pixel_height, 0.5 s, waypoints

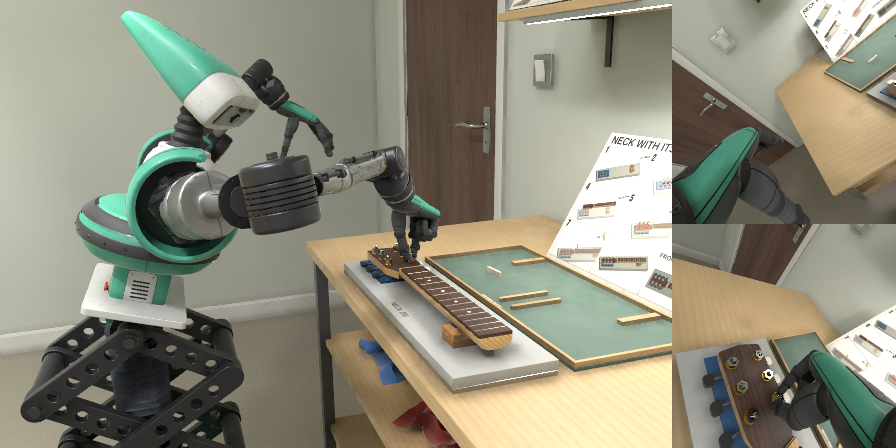R 131 366 1179, 0 100 0, 65 1 76, 2, tips 15 34 124, 16 58 125, 7 45 63, -10 42 56, -22 42 51. L -83 208 1537, 0 100 0, -97 0 -26, 96, tips 15 12 123, 21 -106 124, 4 -106 125, -13 -107 122, -28 -104 102. Base. Camera 432, -1 25 97, 100 5 0

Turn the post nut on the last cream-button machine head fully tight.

R410252067500595499498t503513496i502487495m500500500r500500500l500500500 L305153224
